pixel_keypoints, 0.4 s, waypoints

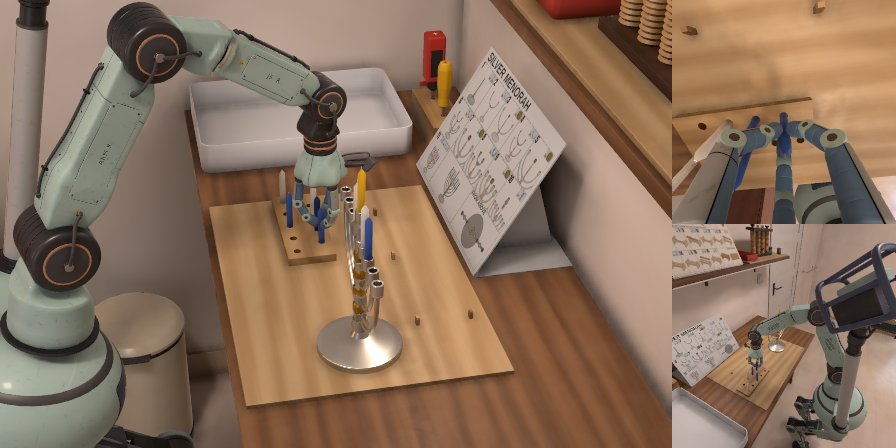R -28 -10 2085, 0 84 54, -45 48 -75, 6, tips 0 -11 146, 10 5 146, -10 6 146. Base. Camera 1201, 0 -84 -54

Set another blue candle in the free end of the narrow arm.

R486305451488392452485400453t500510495i487493492m513492492
